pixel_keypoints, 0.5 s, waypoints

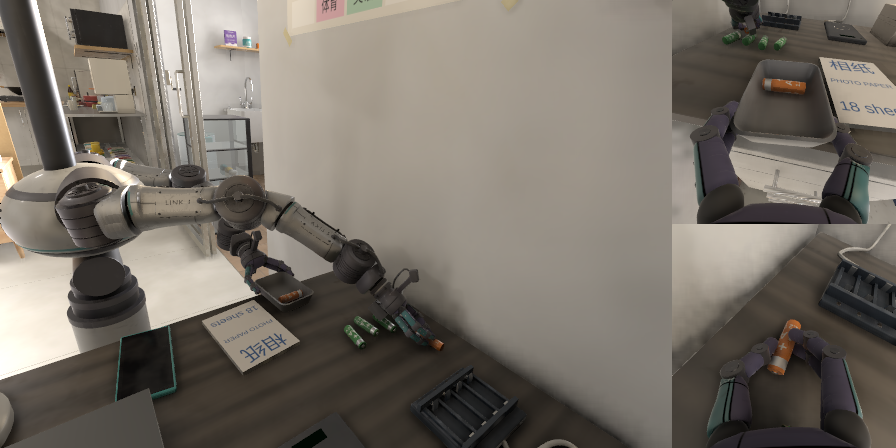R 151 184 554, 70 68 -23, -38 7 -92, 9, tips 0 -11 97, 8 9 97, -8 11 97. L -128 119 679, 66 57 -50, -71 24 -67, 67, tips 0 39 97, 8 -40 97, -8 -37 97. Camera 381, 4 -93 -37

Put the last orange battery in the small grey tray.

R537567482590640479589647494t500514494i500493497m500487494 L407533500421595508451577493t500491501i500511501m500509501
